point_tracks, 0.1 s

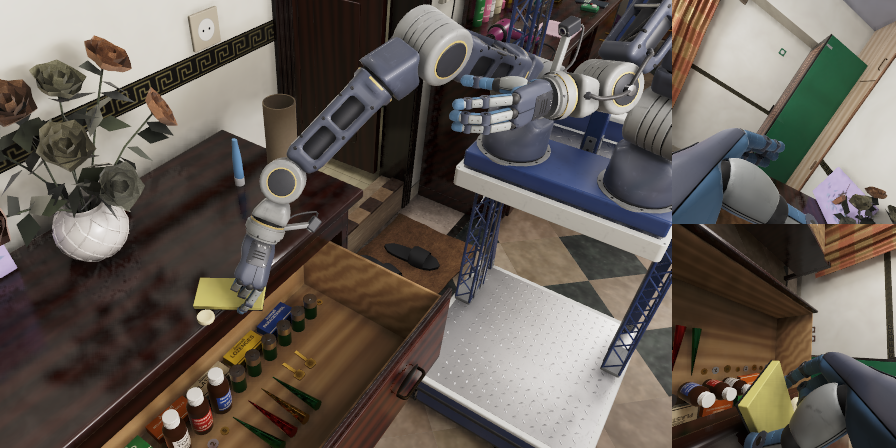R -159 120 988, -42 57 70, -5 76 -65, 37, tips 13 5 104, 13 72 105, 5 38 53, -9 36 47. L 171 -173 754, -96 -15 24, 28 -55 78, 81, tips 13 10 103, 18 -89 104, 3 -89 105, -11 -90 102. Camera 1697, 0 -76 -64
0: (267.4, 255.3, 0.903)
1: (246.6, 278.1, 1.006)
2: (241.5, 305.4, 0.969)
3: (0.013, 0.005, 0.104)
4: (0.013, 0.072, 0.105)
5: (0.005, 0.038, 0.053)
6: (-0.009, 0.036, 0.047)
10: (557.9, 101.4, 0.725)
11: (466.9, 79.7, 0.793)
12: (458.9, 107.9, 0.714)
13: (0.013, 0.010, 0.103)
14: (0.018, -0.089, 0.104)
15: (0.003, -0.089, 0.105)
16: (-0.011, -0.090, 0.102)

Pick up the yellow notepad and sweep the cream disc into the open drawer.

0: (265.2, 268.5, 0.881)
1: (243.3, 294.2, 0.979)
2: (239.4, 314.9, 0.952)
3: (0.014, 0.028, 0.102)
4: (0.014, 0.050, 0.103)
10: (557.7, 101.6, 0.725)
11: (466.7, 79.8, 0.793)
12: (458.7, 107.9, 0.715)
